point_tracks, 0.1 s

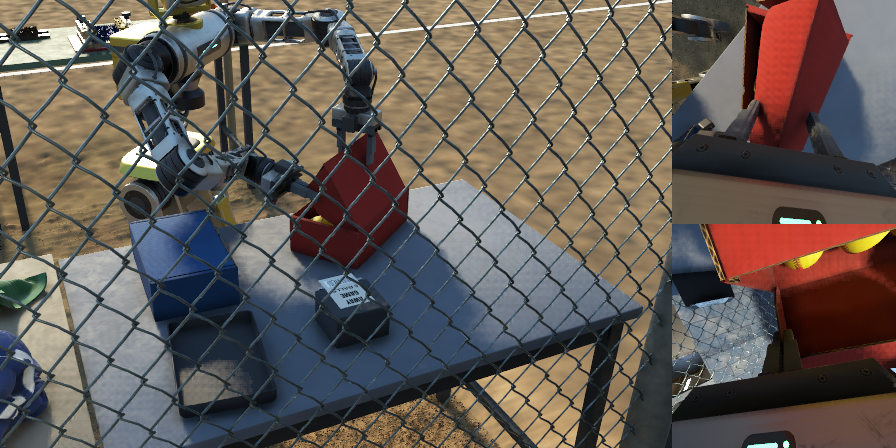R -46 -67 1735, 85 39 -35, 51 -42 75, 2. L 48 -166 1820, -1 88 48, 87 25 -42, 66. Base. Camera 926, 0 -88 -47
0: (272.8, 175.0, 1.778)
1: (312.6, 196.1, 1.727)
2: (317.7, 192.3, 1.744)
10: (356.1, 108.1, 1.762)
11: (370.5, 158.7, 1.802)
12: (339.3, 151.4, 1.838)
base: (0.000, 0.000, 0.000)

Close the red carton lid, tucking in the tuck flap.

0: (272.9, 175.0, 1.778)
1: (312.9, 195.8, 1.727)
2: (317.5, 192.4, 1.742)
10: (356.5, 108.8, 1.763)
11: (371.2, 159.3, 1.802)
12: (340.0, 152.3, 1.839)
